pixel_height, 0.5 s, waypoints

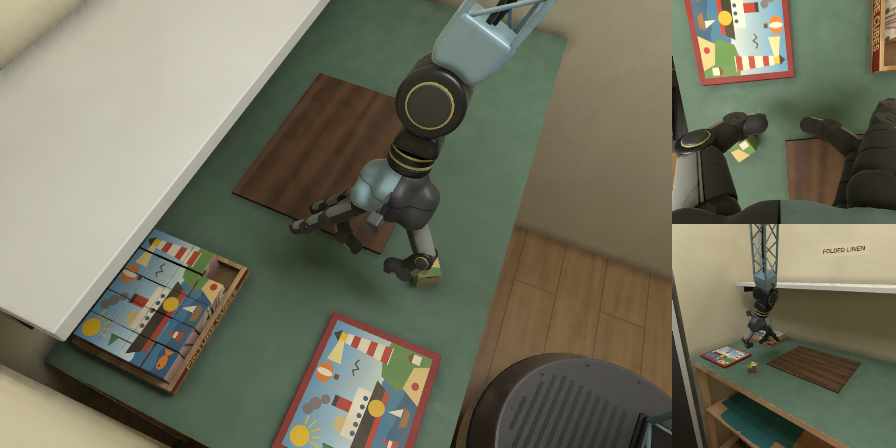R 62 641 345, -21 93 -29, -85 -3 53, 40, tips 0 -32 158, 30 121 160, 0 30 160, -30 123 158. Camera 738, 1 84 54, 100 -1 0

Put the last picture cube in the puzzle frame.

R420254091473438508501t500500500i500504497m500499500r500502499
